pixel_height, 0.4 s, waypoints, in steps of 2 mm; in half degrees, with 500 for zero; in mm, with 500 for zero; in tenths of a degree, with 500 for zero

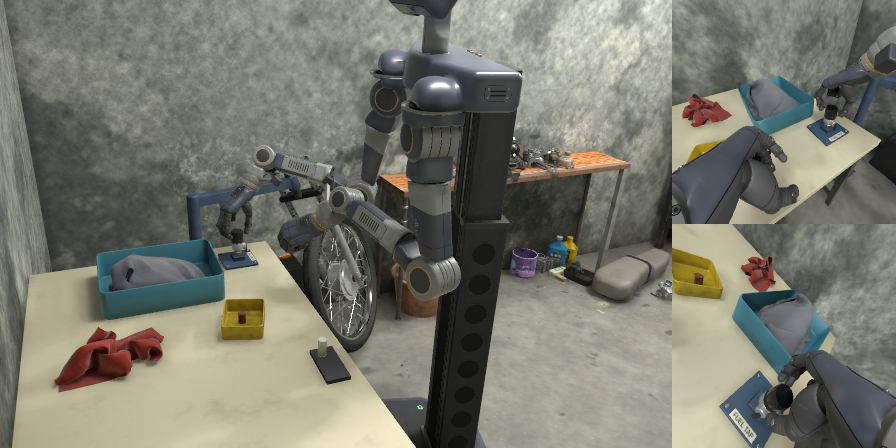R -274 728 1616, 0 100 0, -77 0 -64, 44, tips 15 17 124, 24 76 125, 6 76 125, -10 41 66, -21 39 59. L -94 691 1457, -10 86 51, 98 0 20, 21, tips 14 -22 125, 15 -72 125, 6 -43 74, -10 -40 66, -21 -39 59. Base. Camera 1602, 1 39 92, 100 -3 0

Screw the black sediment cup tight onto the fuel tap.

R236231437500403500499t500500499i500500500m500499500r500500499l500500500 L293245456t500500500i500500500m500500500r500500500l500500500 B500500500
